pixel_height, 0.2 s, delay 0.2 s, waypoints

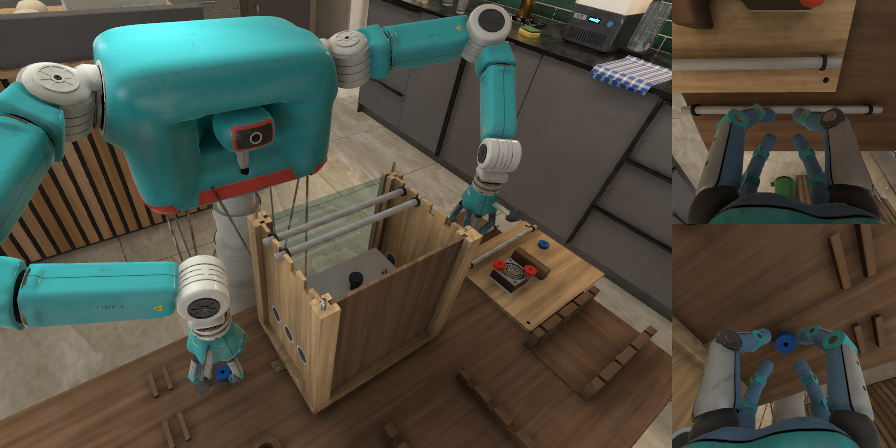R -155 635 330, 0 100 0, -77 0 64, 42, tips 0 -28 123, 27 0 123, 0 28 123, -27 0 123. L 371 608 694, -1 100 0, -19 0 -98, 31, tips 0 22 123, 22 0 123, 0 -22 123, -23 0 123. Base. Camera 650, 5 66 75, 100 -7 0

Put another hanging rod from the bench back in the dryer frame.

R221365015500500501501t500500500i500500500m500501499r500500500 L465233024500500499501t500500500i500500500m500500500r500500500 B501500500
